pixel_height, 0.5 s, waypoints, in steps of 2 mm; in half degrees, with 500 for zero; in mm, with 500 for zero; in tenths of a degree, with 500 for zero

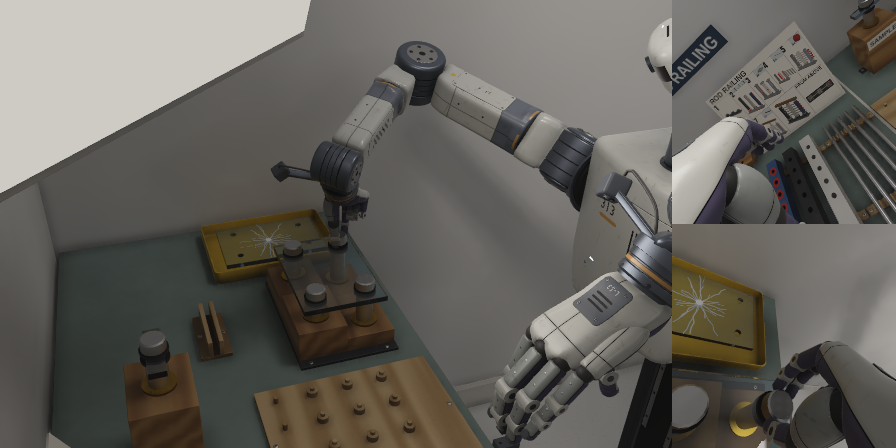R 7 669 1114, 0 100 0, 16 0 99, 27, tips 16 25 124, 24 68 125, 6 67 125, -10 43 56, -22 42 50. L 209 460 469, 0 100 0, 96 0 30, 96, tips 15 12 123, 21 -106 124, 4 -106 125, -13 -107 122, -28 -104 102. Base. Camera 1596, 0 50 87, 100 0 0

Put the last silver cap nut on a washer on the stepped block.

R337234463499375500516t499492500i500508500m500509500r500498505l500498505 L555397568 B500500500
